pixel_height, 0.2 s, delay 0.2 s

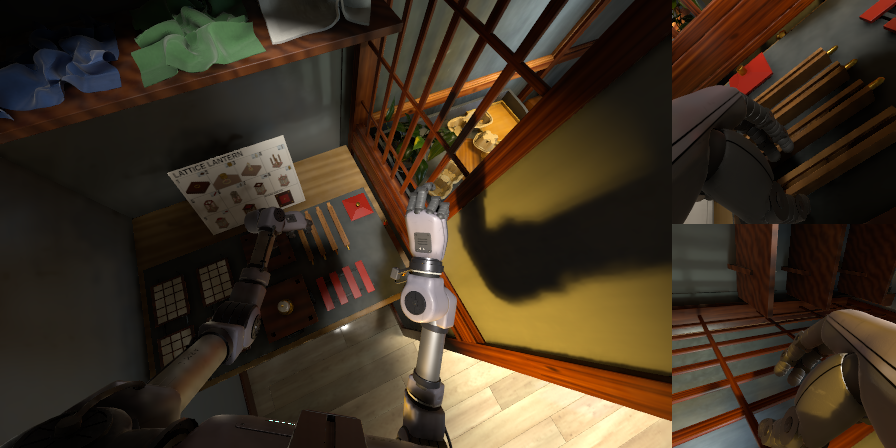R 214 470 241, 52 21 83, -50 -71 49, 42, tips 15 18 124, 23 75 125, 5 75 125, -11 40 66, -27 38 60. L -145 889 308, 0 100 0, -92 0 -39, 42, tips 15 -18 125, 23 -75 126, 5 -75 125, -11 -40 66, -27 -37 59. Base. Camera 949, 0 93 36, 100 0 0

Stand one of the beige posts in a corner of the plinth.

R398203445472461518500t500500500i500500500m500500500r500500501l500500500 L299232060500500500501t500501501i500500500m500500500r500500500l500500500 B500500500
